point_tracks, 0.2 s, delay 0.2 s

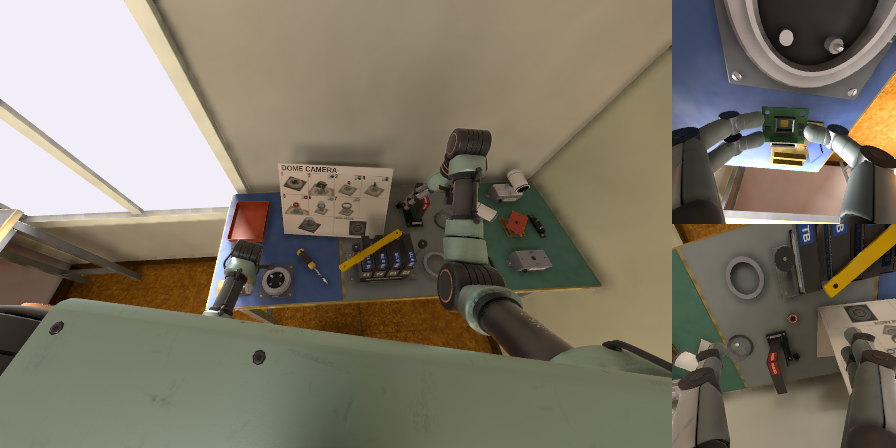R 300 -58 711, 0 52 85, -99 -10 6, 126, tips 0 -75 146, 12 74 147, -12 74 147. L -319 208 833, -28 53 80, 15 85 -51, 39, tips 0 29 130, 12 -27 131, -12 -27 130. Base. Camera 839, 0 -52 -86
0: (445.6, 178.7, 0.609)
1: (453.2, 207.0, 0.707)
2: (406.3, 202.5, 0.716)
3: (0.000, -0.075, 0.146)
4: (0.012, 0.074, 0.147)
5: (-0.012, 0.074, 0.147)
10: (248.1, 267.0, 0.737)
11: (248.8, 286.9, 0.818)
12: (249.5, 271.5, 0.848)
13: (0.000, 0.029, 0.130)
14: (0.012, -0.027, 0.131)
15: (-0.012, -0.027, 0.130)
base: (0.000, 0.000, 0.000)

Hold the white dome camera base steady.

0: (445.6, 178.7, 0.609)
1: (453.3, 207.0, 0.707)
2: (406.4, 202.5, 0.716)
10: (247.5, 266.2, 0.732)
11: (248.4, 284.3, 0.817)
12: (248.9, 272.7, 0.839)
13: (0.000, 0.026, 0.129)
14: (0.012, -0.024, 0.130)
15: (-0.012, -0.024, 0.130)
